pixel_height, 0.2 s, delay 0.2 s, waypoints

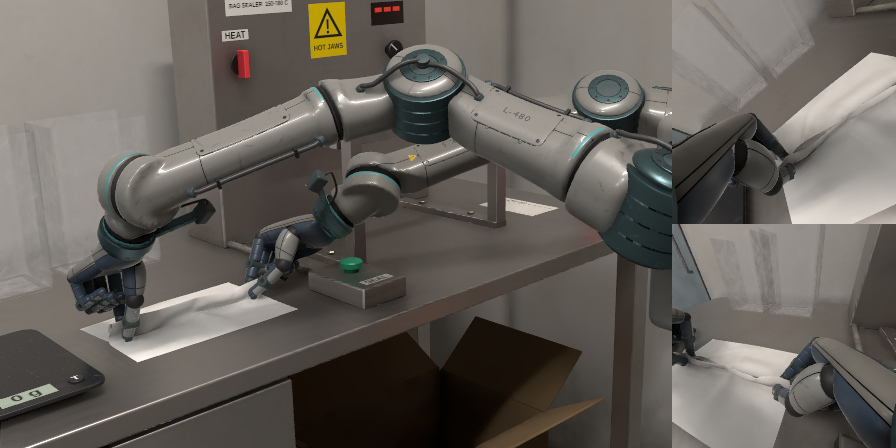R -132 415 1199, -46 76 -46, -70 1 72, 0, tips 18 44 121, 17 58 122, 7 32 71, -8 29 64, -17 31 57. L -284 413 1063, 2 100 -3, 69 -3 -72, 0, tips 15 -40 121, 17 -55 121, 7 -33 70, -8 -29 64, -17 -31 56. Camera 427, -1 26 96, 100 4 0

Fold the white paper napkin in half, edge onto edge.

R253285017499499501500t499507498i501492498m500500500r500500499l501499502 L122325018500500500500t501491497i502508498m500500500r500501499l500501501
